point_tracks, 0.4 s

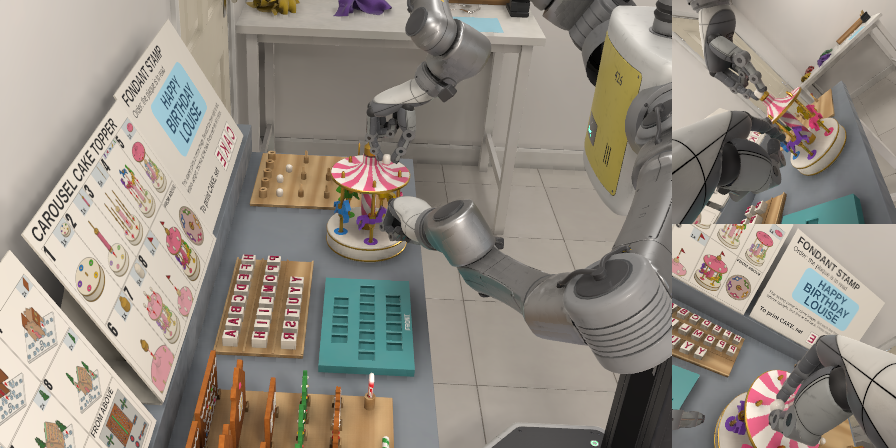R 92 -124 1480, -3 85 53, -96 -17 22, 3, tips 16 37 134, 17 64 135, 7 48 69, -11 45 62. L 105 39 1415, -31 58 75, 24 82 -52, 0, tips 27 -85 102, 31 -119 131, 5 -44 70, -10 -41 63. Base. Camera 1768, 3 -86 -51
0: (391.1, 91.0, 1.417)
1: (392.7, 154.5, 1.478)
2: (380.4, 152.6, 1.483)
3: (0.016, 0.037, 0.134)
4: (0.017, 0.064, 0.135)
5: (0.007, 0.048, 0.069)
6: (-0.011, 0.045, 0.062)
10: (423.9, 204.1, 1.324)
11: (397.9, 250.7, 1.409)
12: (394.6, 241.0, 1.420)
13: (0.027, -0.085, 0.102)
14: (0.031, -0.119, 0.131)
15: (0.005, -0.044, 0.070)
16: (-0.010, -0.041, 0.063)
base: (0.000, 0.000, 0.000)

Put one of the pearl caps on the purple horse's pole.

0: (378.2, 102.9, 1.425)
1: (379.8, 165.7, 1.485)
2: (368.7, 164.8, 1.487)
3: (0.016, 0.042, 0.133)
4: (0.018, 0.059, 0.134)
5: (0.007, 0.048, 0.070)
6: (-0.011, 0.045, 0.063)
10: (423.5, 204.2, 1.324)
11: (397.5, 250.8, 1.410)
12: (394.3, 241.1, 1.420)
14: (0.031, -0.118, 0.131)
15: (0.005, -0.043, 0.070)
